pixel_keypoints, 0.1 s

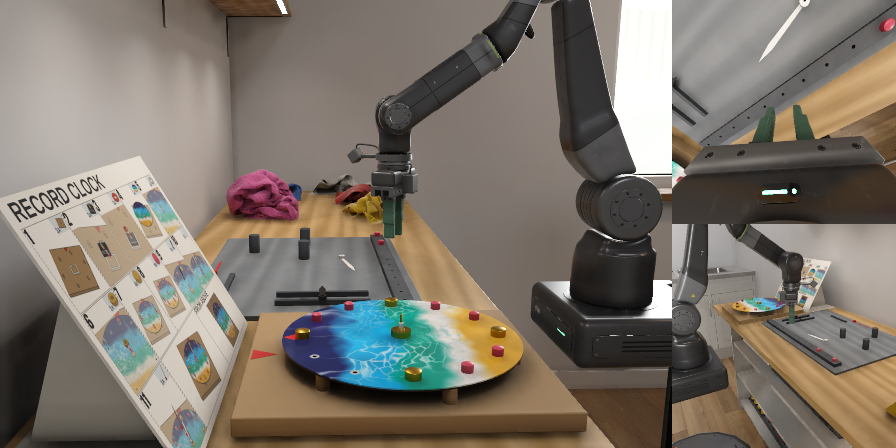R 113 13 1251, 1 98 18, 48 -17 86, 26. Base. Camera 344, 0 -98 -19

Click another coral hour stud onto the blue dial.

R551412548546501549555496547 B500500500
